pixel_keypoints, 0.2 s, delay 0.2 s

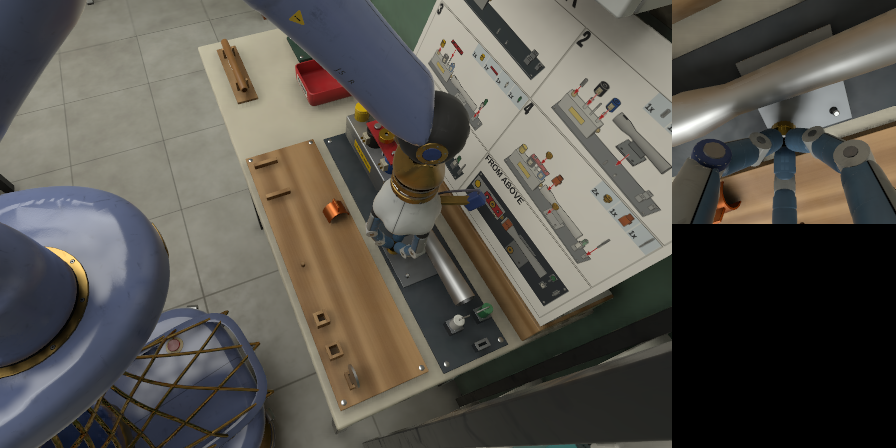R 94 26 631, -2 50 87, -48 76 -45, 4, tips 0 -10 146, 9 5 146, -8 6 146. Base. Camera 593, 2 -50 -87

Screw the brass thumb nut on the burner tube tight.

R571463510564517508552533508t500496502i501501501m497499502 B500500500
